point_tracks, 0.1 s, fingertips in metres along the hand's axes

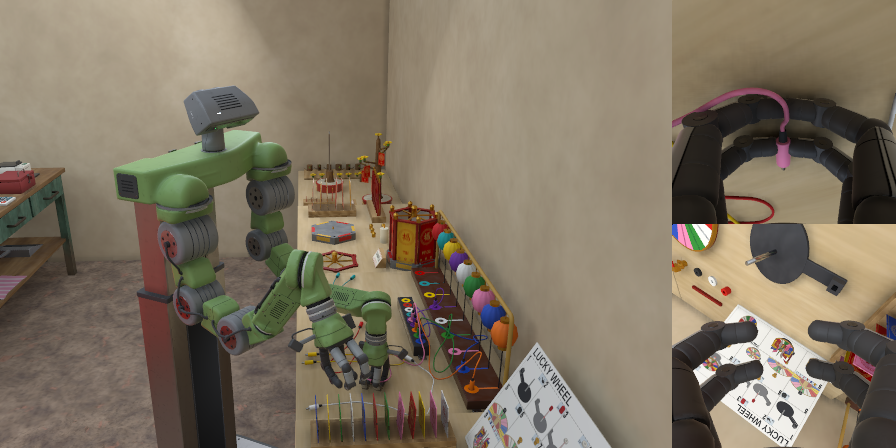R 34 326 1215, 39 92 -3, -34 18 92, 37, tips 19 -27 130, 18 26 131, -18 27 130, -18 -26 130. L 111 461 1710, 1 94 35, -38 32 -87, 0, tips 18 6 129, 18 -3 130, -18 -11 128, -18 10 128. Base. Camera 1019, 0 -94 -34
0: (329.0, 329.3, 1.219)
1: (357.4, 385.4, 1.188)
2: (347.0, 383.3, 1.241)
3 thumb: (0.019, -0.027, 0.130)
4 index: (0.018, 0.026, 0.131)
5 middle: (-0.018, 0.027, 0.130)
6 ring: (-0.018, -0.026, 0.130)
10: (374.8, 348.6, 1.669)
11: (373.0, 387.1, 1.702)
12: (375.3, 383.2, 1.719)
13 thumb: (0.018, 0.006, 0.129)
14 index: (0.018, -0.003, 0.130)
15 middle: (-0.018, -0.011, 0.128)
16 ring: (-0.018, 0.010, 0.128)
base: (0.000, 0.000, 0.000)

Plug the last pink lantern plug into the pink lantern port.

0: (329.1, 329.3, 1.219)
1: (357.5, 385.4, 1.188)
2: (347.1, 383.3, 1.241)
6 ring: (-0.018, -0.027, 0.130)
10: (374.9, 346.6, 1.666)
11: (373.1, 385.2, 1.699)
12: (375.4, 381.3, 1.717)
13 thumb: (0.019, -0.015, 0.111)
14 index: (0.018, 0.028, 0.099)
15 middle: (-0.018, 0.020, 0.103)
16 ring: (-0.018, -0.020, 0.102)
